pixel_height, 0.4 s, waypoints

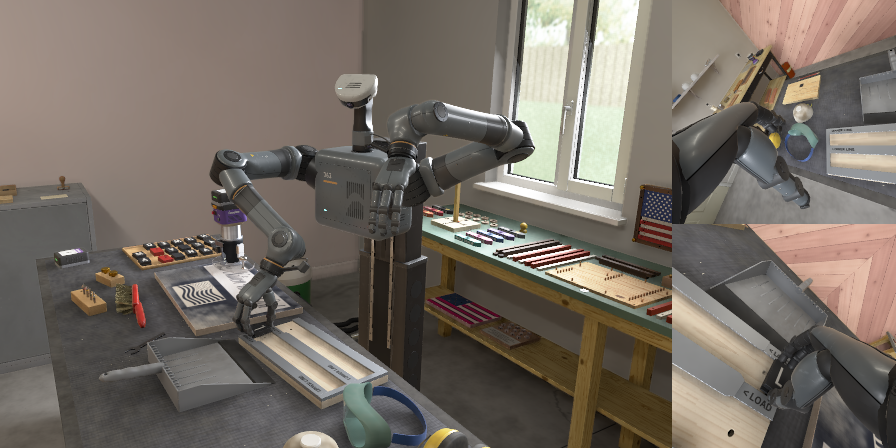R -191 633 1324, 4 100 3, -79 5 -62, 42, tips 17 17 123, 26 76 124, 6 76 124, -14 43 56. L 107 316 1173, 0 100 -1, 33 1 94, 96, tips 17 13 122, 29 -106 123, 6 -107 125, -18 -107 121. Base. Camera 674, 0 27 96, 100 -1 0

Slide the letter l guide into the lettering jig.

R260327039495500507485t501513498i500494499m500494499r500500500 L385220358 B500500500
